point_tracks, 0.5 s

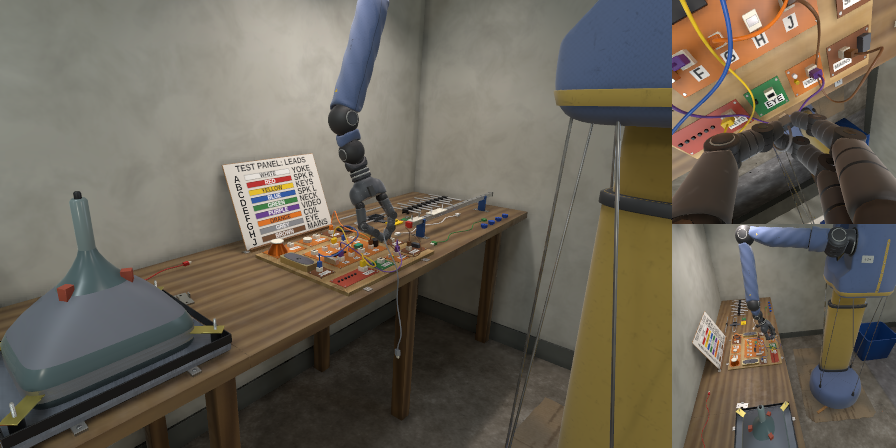R 143 30 1269, 37 92 11, 90 -38 21, 0, tips 0 -11 175, 15 17 179, -15 -1 173. Base. Camera 1232, 0 -96 -29
0: (368.1, 196.1, 1.256)
1: (379.6, 234.4, 1.267)
2: (385.4, 231.8, 1.272)
3: (0.000, -0.011, 0.175)
4: (0.015, 0.017, 0.179)
5: (-0.015, -0.001, 0.173)
base: (0.000, 0.000, 0.000)

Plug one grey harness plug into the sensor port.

0: (364.8, 198.2, 1.261)
1: (376.4, 236.2, 1.275)
2: (382.1, 233.5, 1.279)
3: (0.000, 0.013, 0.162)
4: (0.015, -0.009, 0.168)
5: (-0.015, -0.010, 0.168)
